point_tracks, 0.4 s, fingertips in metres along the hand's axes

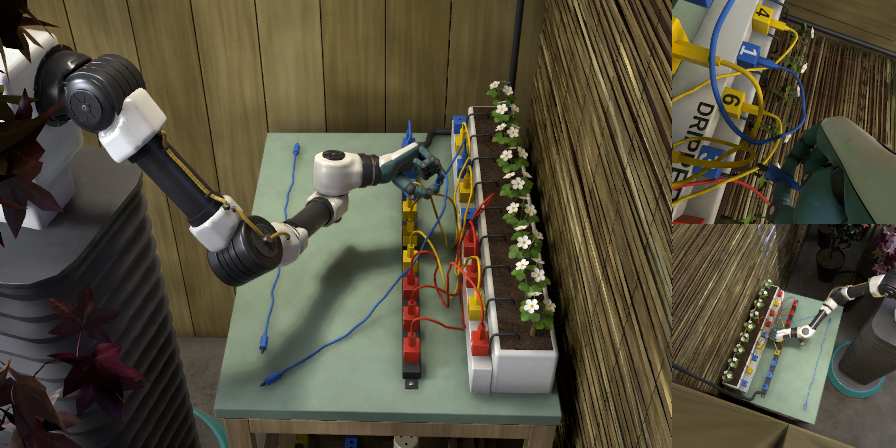R 209 -74 1730, 87 47 -10, 45 -72 53, 0, tips 19 36 105, 19 56 108, 7 45 63, -10 43 56, -22 42 51. Base. Camera 1242, -4 -76 -65
0: (388.1, 156.3, 1.742)
1: (440.5, 188.6, 1.725)
2: (444.5, 181.5, 1.735)
3 thumb: (0.019, 0.036, 0.105)
4 index: (0.019, 0.056, 0.108)
5 middle: (0.007, 0.045, 0.063)
6 ring: (-0.010, 0.043, 0.056)
7 little: (-0.022, 0.042, 0.051)
base: (0.000, 0.000, 0.000)

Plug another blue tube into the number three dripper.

0: (402.3, 180.6, 1.752)
1: (460.3, 201.3, 1.734)
2: (461.9, 195.0, 1.749)
3 thumb: (0.021, 0.056, 0.092)
4 index: (0.024, 0.034, 0.092)
7 little: (-0.021, 0.041, 0.052)
